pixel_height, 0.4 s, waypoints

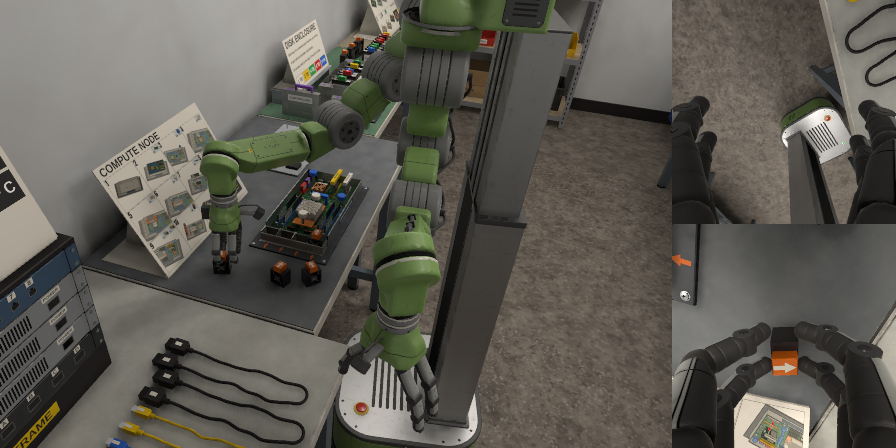R -225 809 1002, -1 100 0, 0 0 -100, 20, tips 18 -19 146, 18 17 147, -18 20 147, -18 -19 147. L 108 684 528, 0 100 0, -74 0 68, 126, tips 18 74 147, 18 -74 147, -18 -74 147, -18 74 147. Base. Camera 863, 2 58 82, 100 -4 0

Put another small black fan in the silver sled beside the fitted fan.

R227251059500500500480t500501501i500500501m500498500r500501500 B500500500
